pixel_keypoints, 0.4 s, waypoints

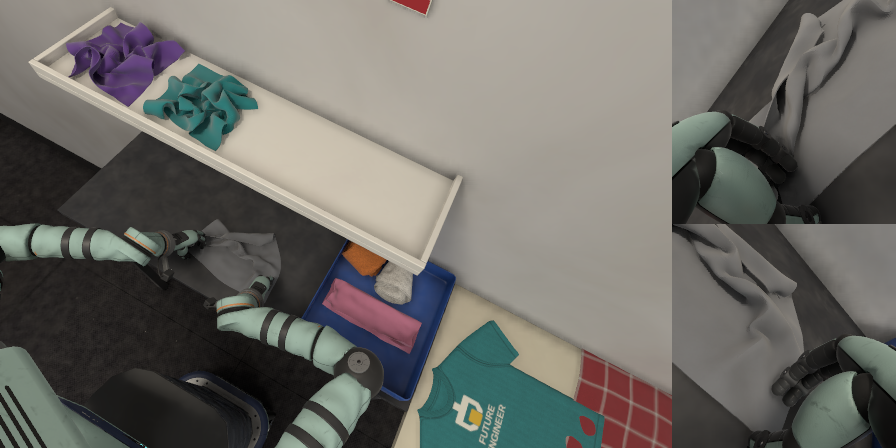R -202 188 962, -12 45 88, 43 -78 45, 32, tips 13 17 104, 17 62 105, 4 62 105. L -393 74 996, -12 45 88, -63 66 -42, 31, tips 13 -18 105, 18 -61 105, 4 -61 105. Base. Camera 1776, 12 -45 -89

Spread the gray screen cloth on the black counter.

R421583504418619502430589506t500499500i501500500m500500501 L347511502352547503364531500t500500500i500500500m500501501 B500500500
